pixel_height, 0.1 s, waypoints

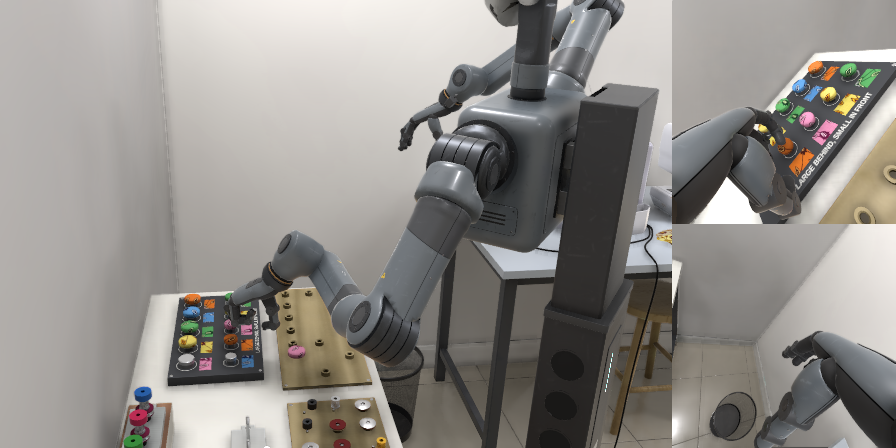R 242 512 1815, 0 100 0, -84 0 54, 96, tips 17 -13 122, 29 106 123, 6 107 125, -18 107 121. L -164 758 1283, 0 100 0, 98 0 -18, 26, tips 17 -18 108, 27 -76 109, 6 -44 74, -13 -41 66. Base. Camera 818, 1 37 93, 100 -2 0

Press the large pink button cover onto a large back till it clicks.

R422148306 L284331054499499500501t500500500i500500500m500500501r500500501 B500500500
